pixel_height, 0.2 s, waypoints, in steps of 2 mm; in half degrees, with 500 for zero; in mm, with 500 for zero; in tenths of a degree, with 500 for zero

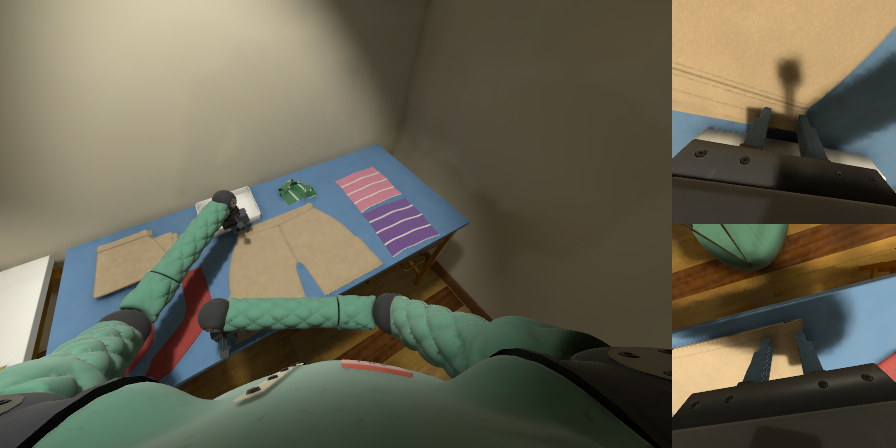R -330 854 185, 0 100 0, -88 0 -48, 33. L -439 853 618, 0 100 0, -88 0 -48, 37. Base. Camera 1668, 0 79 62, 100 0 0

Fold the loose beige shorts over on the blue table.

R242331406500500500495 L242231405500500500495 B500500500
